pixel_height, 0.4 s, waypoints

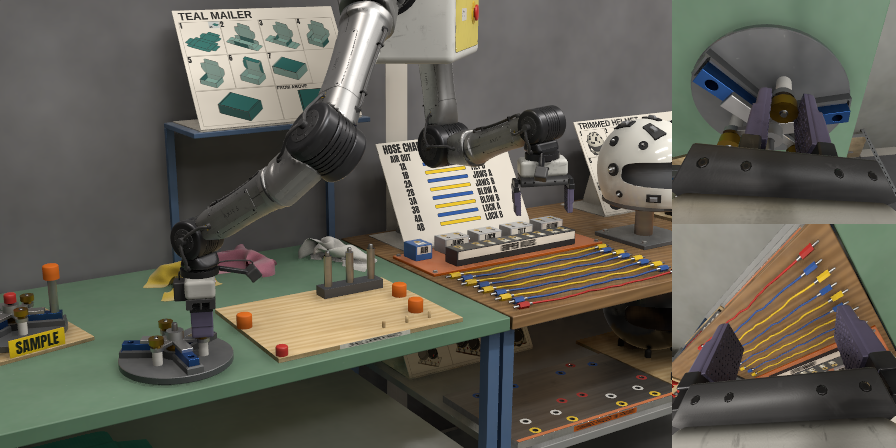R 423 451 1875, 6 100 3, -100 5 5, 94. L -258 602 1604, 0 100 0, 13 0 -99, 26. Base. Camera 672, 0 25 97, 100 2 0

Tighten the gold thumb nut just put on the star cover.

R542206222 L202326071500502500515 B500500500
